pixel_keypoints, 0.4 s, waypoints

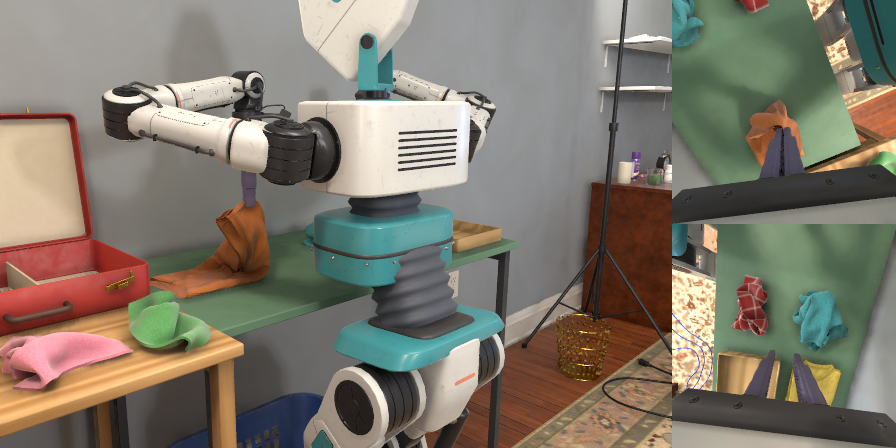R 120 -176 1717, 0 98 21, -68 -15 72, 33. L -198 -52 1344, -2 98 22, 43 21 -88, 3. Base. Camera 421, 0 -98 -20

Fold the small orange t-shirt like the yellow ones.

R540347500547410500533408500 L426381518428460518426459514 B500500500
